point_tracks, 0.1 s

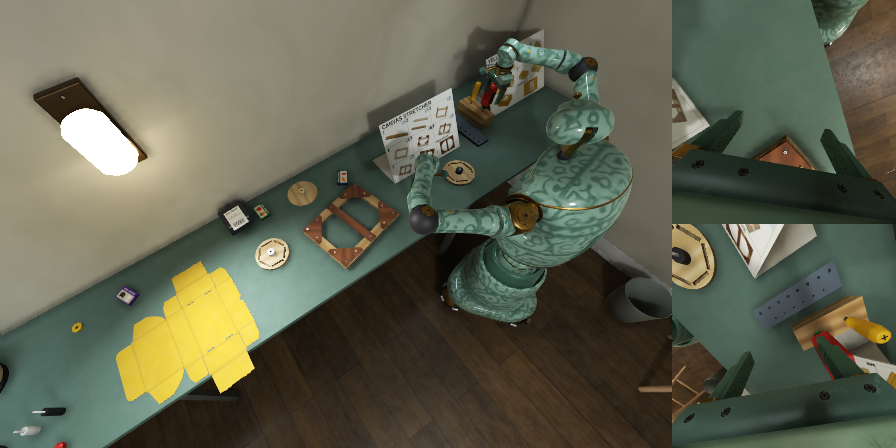R 732 -603 1421, 9 50 86, -26 -82 51, 88. L 361 -117 1315, 10 50 86, -8 86 -50, 108. Base. Camera 1999, -9 -51 -86
0: (500.7, 70.4, 1.318)
1: (497.1, 101.5, 1.394)
2: (485.2, 87.5, 1.449)
10: (422.2, 178.7, 1.212)
11: (418.9, 208.5, 1.283)
12: (417.4, 184.3, 1.347)
base: (0.000, 0.000, 0.000)

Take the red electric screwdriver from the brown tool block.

0: (502.7, 62.9, 1.306)
1: (494.8, 95.2, 1.383)
2: (491.0, 80.3, 1.436)
10: (422.2, 178.6, 1.212)
11: (418.9, 208.4, 1.283)
12: (417.4, 184.3, 1.347)
